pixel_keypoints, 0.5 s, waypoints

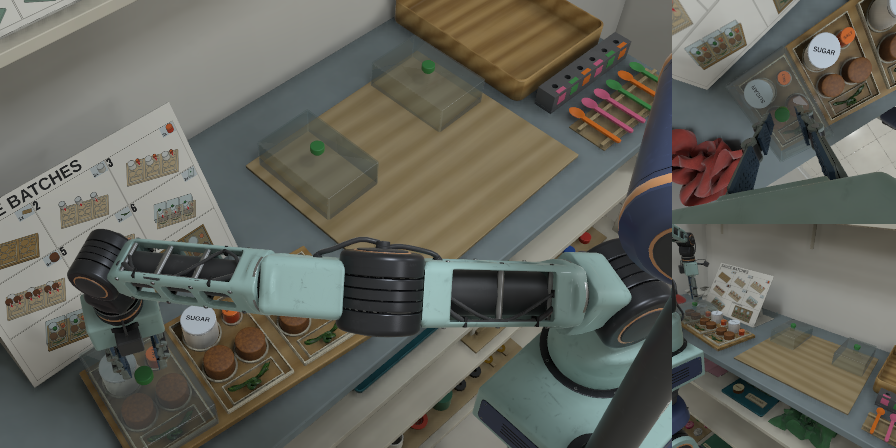R -289 204 1261, -2 55 83, 95 -25 20, 41. Base. Camera 1251, 0 -62 -79

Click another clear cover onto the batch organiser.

R368477573357551567394536566 B500500500
